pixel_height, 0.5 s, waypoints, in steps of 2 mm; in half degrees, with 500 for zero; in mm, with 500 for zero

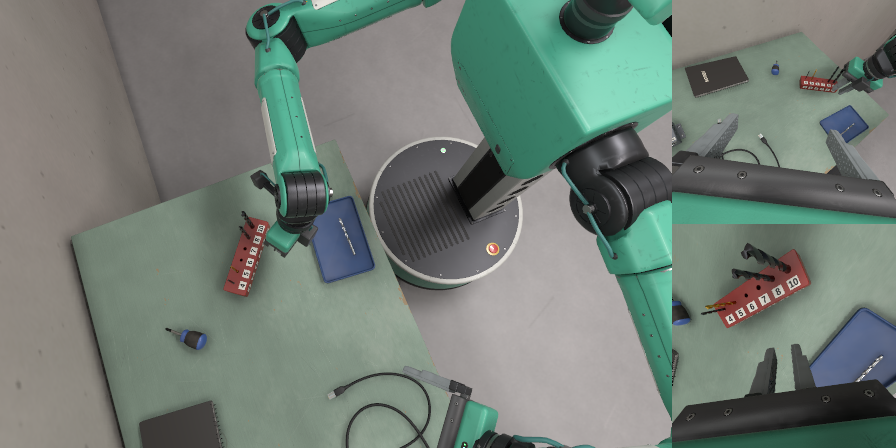R -94 868 185, -22 96 -19, 51 28 82, 19. L 95 657 -104, -72 64 28, 34 -2 94, 110. Camera 1820, 1 97 25, 100 -1 0

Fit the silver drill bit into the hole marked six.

R335222467471553442504 L399415582500500500500
